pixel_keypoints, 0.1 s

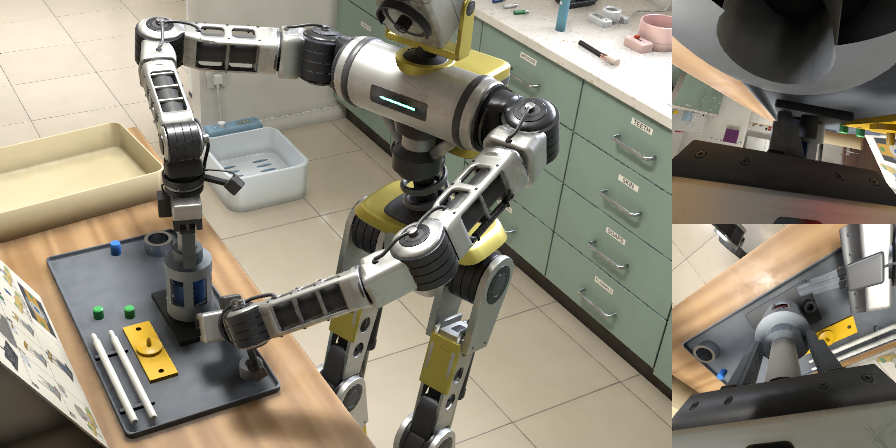R -254 44 1627, -4 84 53, 21 53 -82, 60. L -199 166 1653, -32 5 95, -94 15 -32, 0. Camera 1909, 4 -84 -54

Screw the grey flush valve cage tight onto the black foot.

R349447500348518500355556500 L401649502381646502392643502
